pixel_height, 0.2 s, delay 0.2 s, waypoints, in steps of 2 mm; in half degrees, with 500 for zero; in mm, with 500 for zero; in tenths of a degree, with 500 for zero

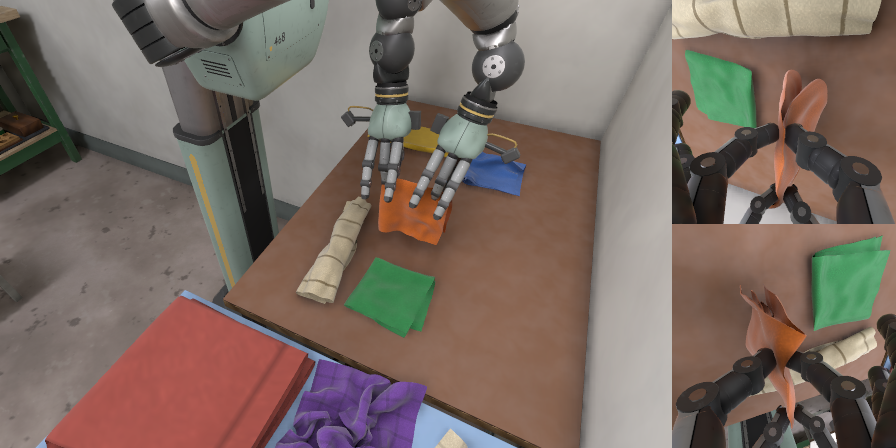R 183 482 577, -28 94 -17, -44 -29 -85, 0, tips 0 -14 145, 23 78 145, 0 3 147, -23 78 145. L 100 484 618, 4 95 -32, 43 27 86, 1, tips 0 8 145, 23 -78 145, 0 -10 146, -23 -84 143. Base. Camera 1429, -1 70 71, 100 2 0

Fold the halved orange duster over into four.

R433199470497500502499t500515494i500500500m500477486r500500500 L388186469496500502499t500485493i500500500m500522489r500496497 B500500500
